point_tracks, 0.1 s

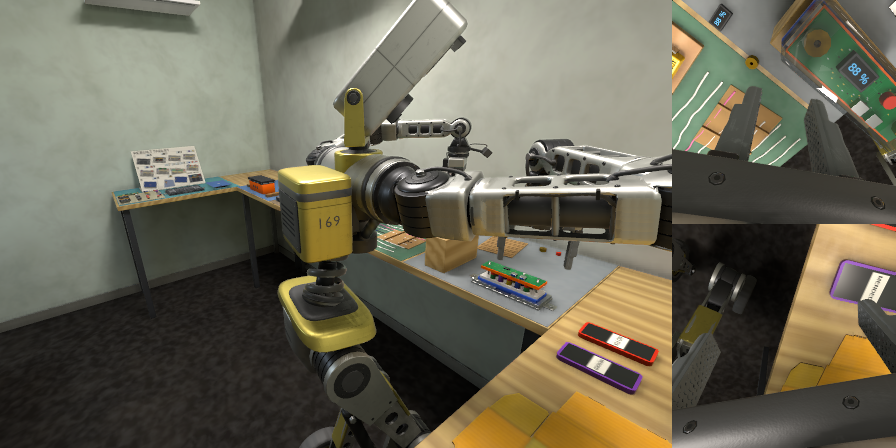R 409 70 683, 4 94 33, 90 11 -42, 110. L 398 -104 1099, 4 94 33, -43 31 -85, 36. Base. Camera 498, -4 -94 -33
0: (541.9, 200.9, 0.644)
1: (497.4, 252.1, 0.710)
2: (569.8, 261.7, 0.656)
10: (457.3, 155.4, 1.059)
11: (453.1, 193.8, 1.076)
12: (455.2, 189.9, 1.123)
base: (0.000, 0.000, 0.000)

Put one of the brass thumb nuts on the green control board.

0: (541.9, 200.8, 0.644)
1: (497.4, 252.1, 0.710)
2: (569.8, 261.7, 0.656)
10: (449.0, 162.7, 1.107)
11: (445.7, 199.4, 1.122)
12: (446.8, 195.3, 1.171)
